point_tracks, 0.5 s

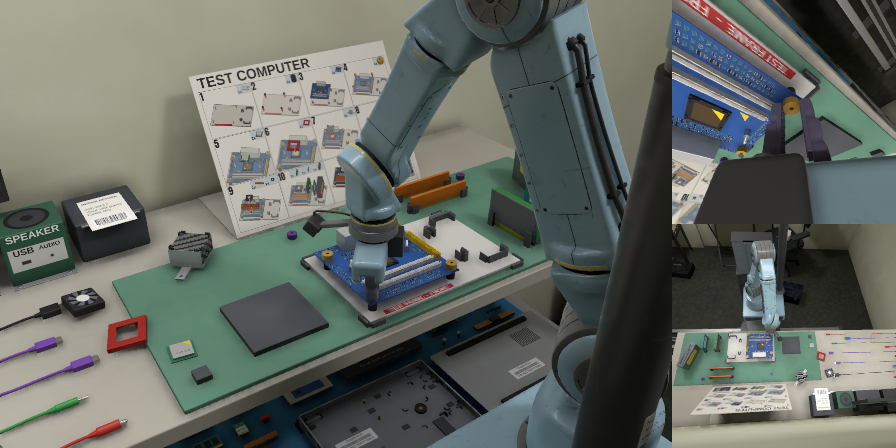R 55 89 979, 2 86 50, -15 50 -85, 16. Base. Camera 625, -2 -86 -50
0: (372.4, 212.3, 0.919)
1: (373.3, 276.2, 0.994)
2: (370.9, 290.3, 0.963)
base: (0.000, 0.000, 0.000)

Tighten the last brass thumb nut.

0: (368.8, 211.8, 0.920)
1: (361.3, 273.5, 1.001)
2: (376.3, 291.8, 0.960)
